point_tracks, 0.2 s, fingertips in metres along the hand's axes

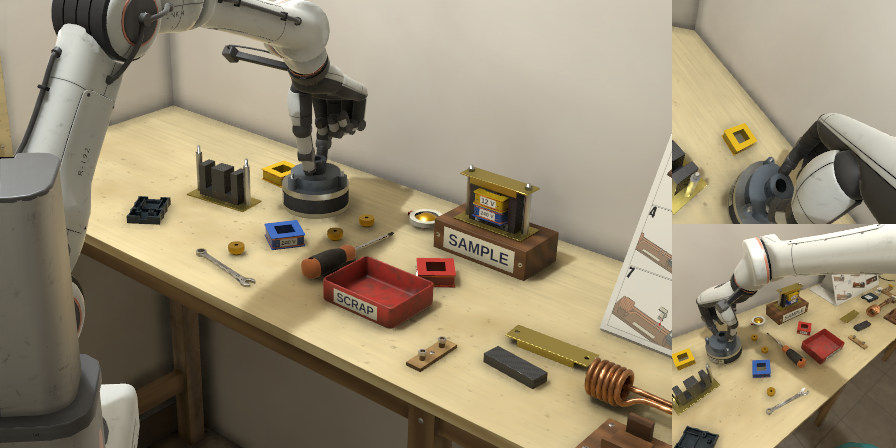R -33 -112 1872, 0 90 44, 36 -41 84, 18, tips 21 38 177, 21 93 178, 9 61 105, -14 57 94, -30 56 85. Base. Camera 799, 1 -90 -43
0: (314.8, 87.6, 1.819)
1: (310.7, 159.9, 1.856)
2: (319.4, 151.8, 1.888)
3 thumb: (0.021, 0.038, 0.177)
4 index: (0.021, 0.093, 0.178)
5 middle: (0.009, 0.061, 0.105)
6 ring: (-0.014, 0.057, 0.094)
7 little: (-0.030, 0.056, 0.085)
base: (0.000, 0.000, 0.000)

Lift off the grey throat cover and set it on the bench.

0: (314.8, 86.6, 1.818)
1: (312.7, 157.1, 1.863)
2: (317.3, 152.7, 1.880)
3 thumb: (0.022, 0.052, 0.173)
4 index: (0.023, 0.080, 0.175)
5 middle: (0.009, 0.061, 0.101)
6 ring: (-0.014, 0.057, 0.090)
7 little: (-0.029, 0.056, 0.081)
